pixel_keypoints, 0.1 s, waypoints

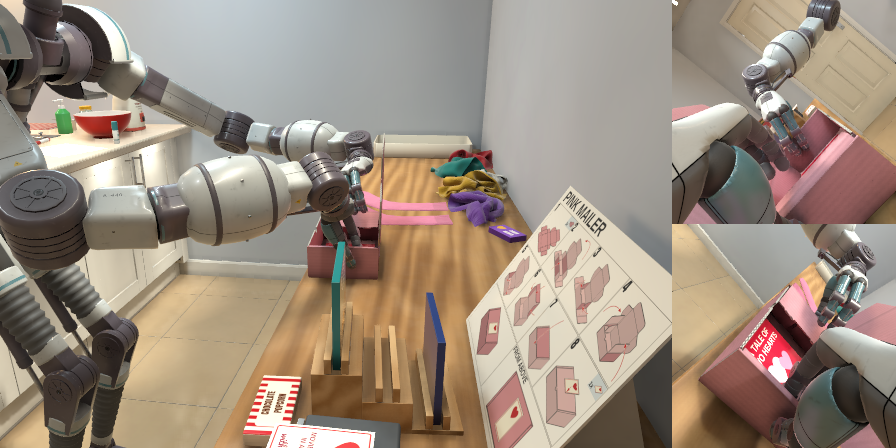R 32 73 1123, 32 87 37, 8 -41 91, 4, tips 21 44 152, 29 68 154, 6 69 154. L 63 -34 1324, 20 94 -28, 26 23 94, 60, tips 21 -18 153, 30 -97 155, 6 -98 155. Base. Camera 476, -1 -95 -32

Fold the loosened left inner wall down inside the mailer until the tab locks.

R496476501513551503514545498t502518494i500487495m501494497 L512417497525485495520474500t499499500i500499500m500500500 B500500500
